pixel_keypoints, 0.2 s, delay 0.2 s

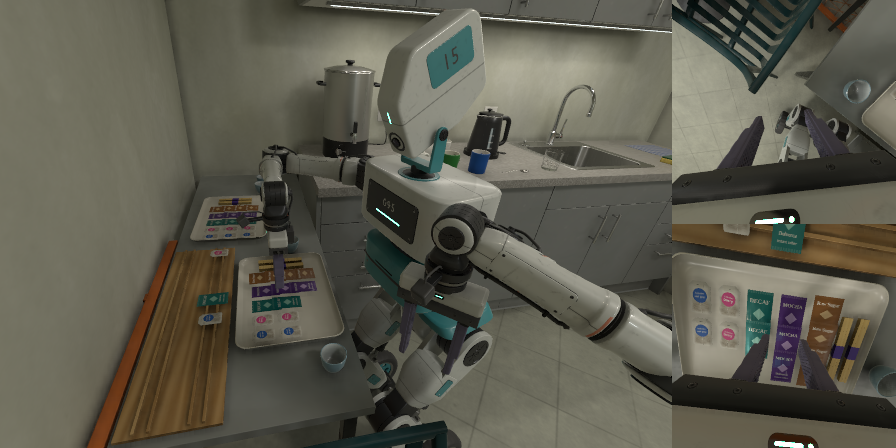R -163 152 947, -4 88 48, -22 -47 85, 50. L 161 234 598, -5 88 48, -85 -29 45, 70. Base. Camera 650, 5 -88 -48

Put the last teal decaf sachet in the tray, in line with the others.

R402532464405601461405574471 L601616500 B500500500
